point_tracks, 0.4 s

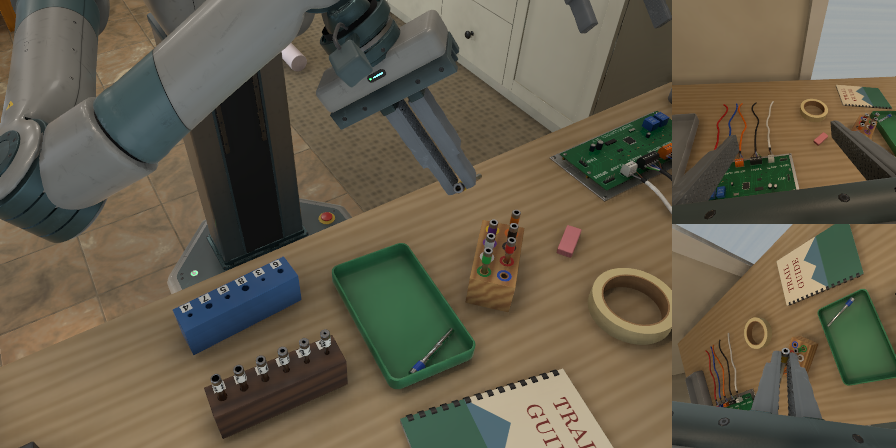R 129 -50 638, 57 67 47, -80 32 51, 10. L 394 -280 821, 26 95 -18, -91 17 -38, 128. Camera 650, -4 -69 -72
0: (396.8, 88.0, 0.581)
1: (469.0, 170.4, 0.630)
2: (444.0, 180.5, 0.645)
10: (594.2, -58.4, 0.843)
11: (582.7, 20.1, 0.793)
12: (661.9, 15.2, 0.849)

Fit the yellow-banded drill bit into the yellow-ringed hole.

0: (422.2, 62.6, 0.669)
1: (491.2, 144.4, 0.681)
2: (478.3, 154.7, 0.677)
10: (594.2, -58.5, 0.843)
11: (582.8, 19.9, 0.793)
12: (662.1, 15.0, 0.849)
